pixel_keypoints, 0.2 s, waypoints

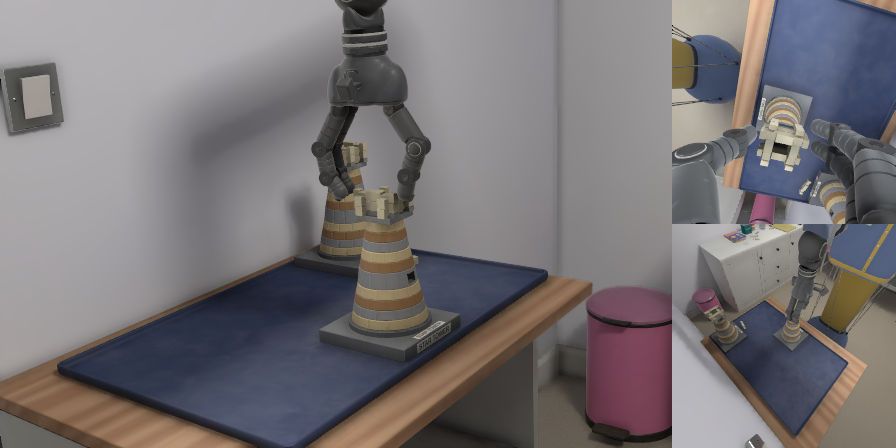R 52 -55 1211, 7 96 27, -89 -6 45, 71, tips 0 -47 177, 15 45 178, -15 48 179. Base. Camera 515, -7 -96 -27

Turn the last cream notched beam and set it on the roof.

R531307501567439500505435501t500498499i500502500m500500500 B500500500
